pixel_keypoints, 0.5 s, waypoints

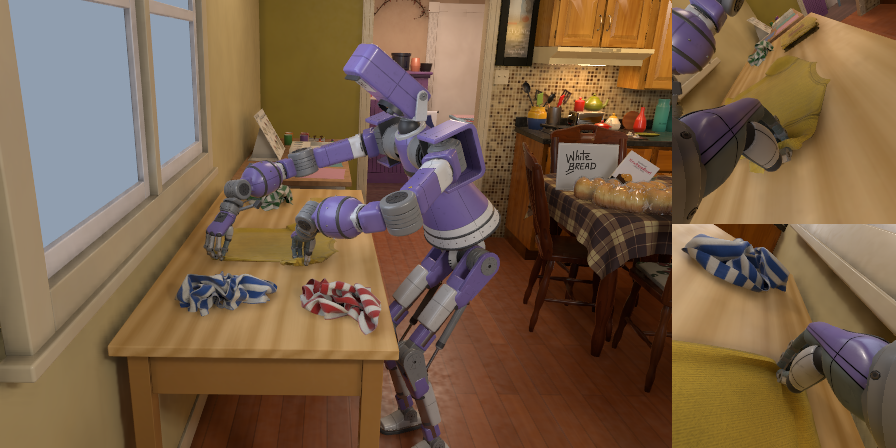R -364 100 1768, -5 97 25, -44 21 -88, 0, tips 16 44 121, 21 58 124, 4 59 123, -12 57 122. L -95 118 1736, -5 92 38, 27 38 -88, 2, tips 16 -42 121, 21 -58 123, 4 -60 123, -12 -59 121. Base. Camera 1450, 2 -95 -30

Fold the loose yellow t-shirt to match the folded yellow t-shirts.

R386493502388546502384549502t501506498i499492498m500496500r500497500 L470503502469557504468554499t501491498i500507499m500506501r500506500 B499500500
